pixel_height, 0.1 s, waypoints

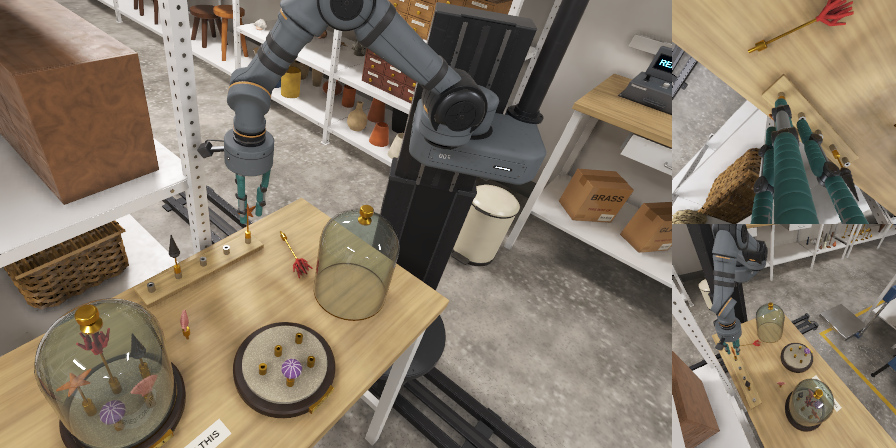R -130 642 765, -4 100 4, 70 6 -71, 34. Base. Camera 759, 8 65 76, 99 -12 0

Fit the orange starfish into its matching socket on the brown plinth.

R247212109500499501500 B500500500
